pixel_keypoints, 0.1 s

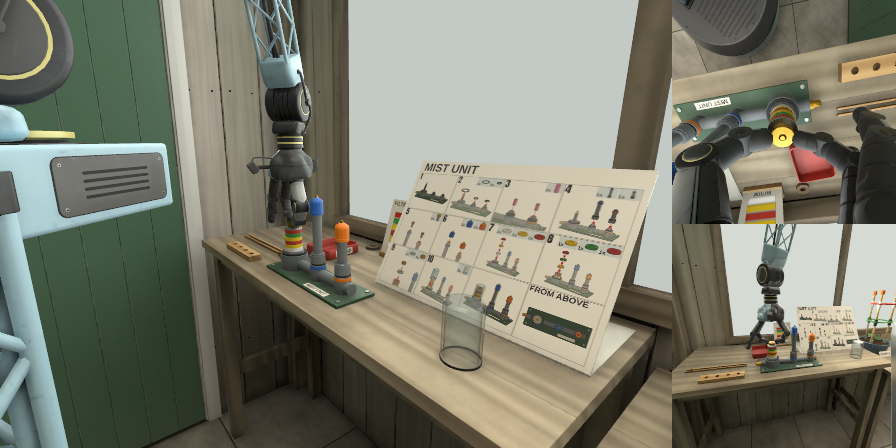R -104 -3 870, 1 97 23, -39 -20 90, 22, tips 0 -25 157, 30 98 175, 0 20 160, -30 100 174. Camera 312, -1 -97 -23

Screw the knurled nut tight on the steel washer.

R455424500455499506457496493t500505498i500497501m500492497r500497502
